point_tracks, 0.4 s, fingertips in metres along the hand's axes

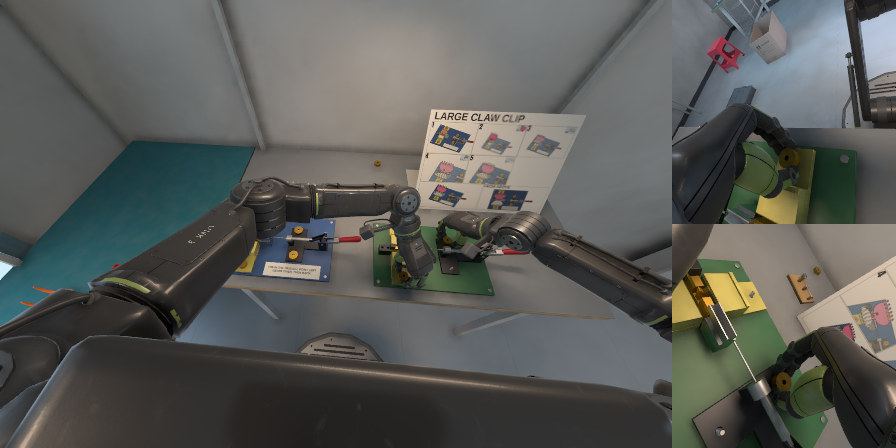R 325 49 658, 7 54 84, -42 -75 52, 17, tips 14 31 125, 24 60 125, 6 65 125, -10 43 56, -22 42 51. L 181 139 598, 0 57 82, -51 -71 49, 18, tips 15 -28 124, 24 -61 125, 6 -61 125, -10 -43 56, -22 -42 51. Base. Head 5 56. Camera 611, 0 -56 -83
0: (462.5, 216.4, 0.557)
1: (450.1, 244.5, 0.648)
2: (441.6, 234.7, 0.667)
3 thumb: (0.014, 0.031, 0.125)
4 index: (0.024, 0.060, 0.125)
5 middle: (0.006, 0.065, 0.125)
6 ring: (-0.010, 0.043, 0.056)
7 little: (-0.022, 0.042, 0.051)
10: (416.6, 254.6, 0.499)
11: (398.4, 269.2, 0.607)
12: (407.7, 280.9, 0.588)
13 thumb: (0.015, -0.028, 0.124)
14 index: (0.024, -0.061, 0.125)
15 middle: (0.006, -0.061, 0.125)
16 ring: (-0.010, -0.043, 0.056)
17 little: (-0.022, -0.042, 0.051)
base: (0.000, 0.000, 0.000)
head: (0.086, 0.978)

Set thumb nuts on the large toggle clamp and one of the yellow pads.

0: (466.4, 215.2, 0.559)
1: (449.8, 242.4, 0.652)
2: (444.0, 236.5, 0.664)
3 thumb: (0.015, 0.033, 0.124)
5 middle: (0.006, 0.063, 0.125)
10: (416.5, 254.5, 0.498)
11: (399.5, 270.6, 0.603)
12: (405.9, 277.7, 0.592)
13 thumb: (0.015, -0.031, 0.123)
14 index: (0.023, -0.060, 0.125)
15 middle: (0.006, -0.061, 0.124)
17 little: (-0.021, -0.041, 0.051)
